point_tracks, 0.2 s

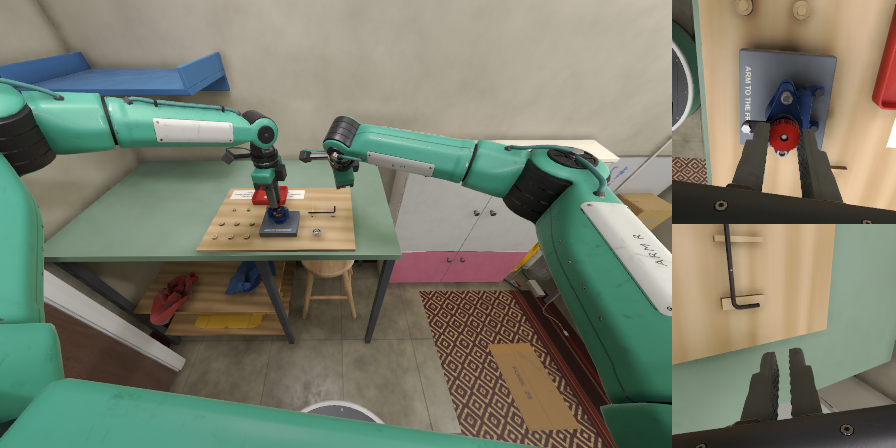R 14 -128 688, 0 27 96, -18 -95 27, 10. L -181 -71 668, 0 72 69, 9 -69 72, 24. Camera 536, 0 -72 -70
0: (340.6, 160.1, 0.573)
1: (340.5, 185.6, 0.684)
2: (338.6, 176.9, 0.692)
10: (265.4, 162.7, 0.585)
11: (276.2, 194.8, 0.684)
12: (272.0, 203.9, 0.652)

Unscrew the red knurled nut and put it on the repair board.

0: (340.6, 160.1, 0.573)
1: (340.4, 185.6, 0.684)
2: (338.6, 176.9, 0.692)
10: (265.3, 162.2, 0.583)
11: (274.0, 196.7, 0.673)
12: (274.3, 200.8, 0.660)
